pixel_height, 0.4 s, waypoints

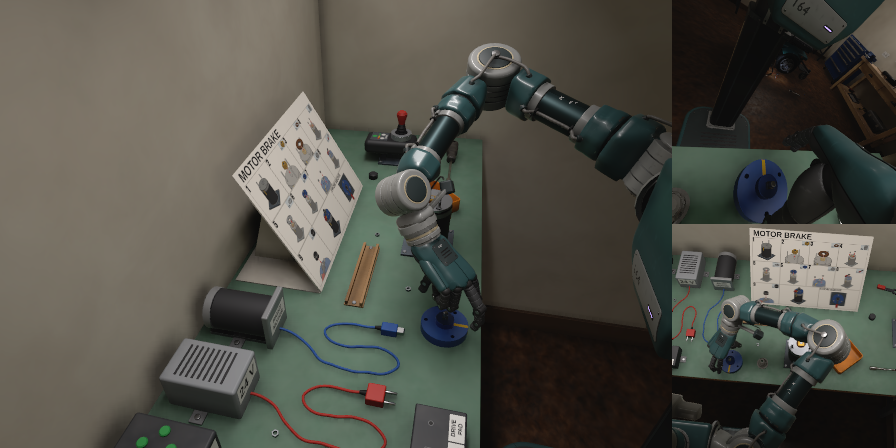R 177 613 581, 1 100 1, 68 0 -73, 96, tips 16 -11 123, 24 105 125, 6 106 126, -10 40 66, -22 40 59. Base. Camera 682, -2 59 80, 100 4 0

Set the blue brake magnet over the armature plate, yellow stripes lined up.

R443321021500500501499t500500500i500500500m500500500r500500500l500499500 B500500500
